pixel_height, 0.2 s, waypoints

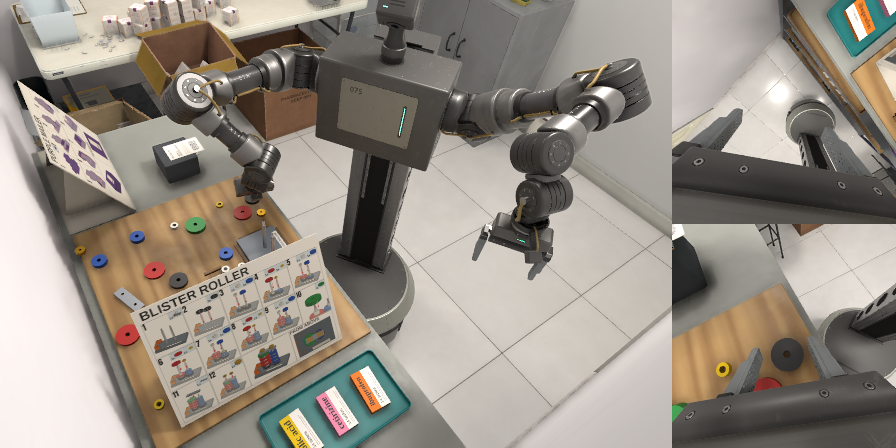R -187 1043 1041, -19 82 54, 95 0 32, 63. L 422 775 595, 0 100 0, -93 0 37, 110. Base. Camera 1090, 6 75 66, 100 -8 0

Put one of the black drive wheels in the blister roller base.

R251194033 L503263315 B500500500
